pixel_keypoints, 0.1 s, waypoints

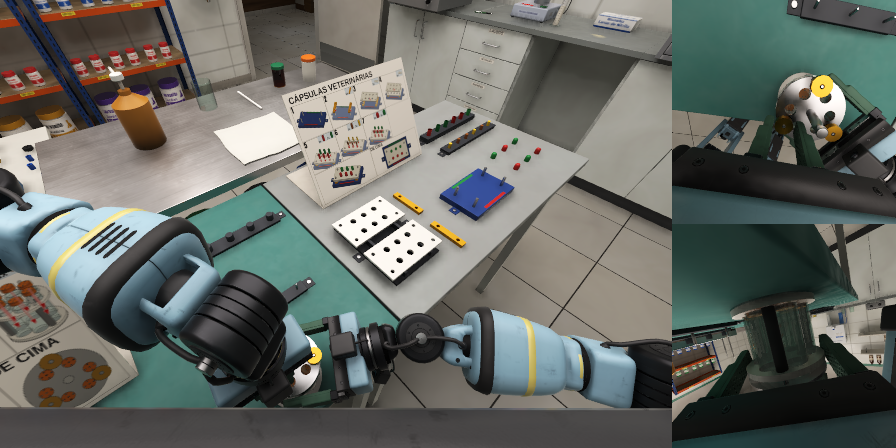R -72 230 470, -96 27 9, 14 72 -68, 93. L -87 229 414, 1 68 74, 82 -43 38, 29. Base. Head 0 47. Camera 562, 0 -68 -73

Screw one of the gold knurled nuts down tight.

R526685497454663493456765507 L420694502448713513428764487 E501500
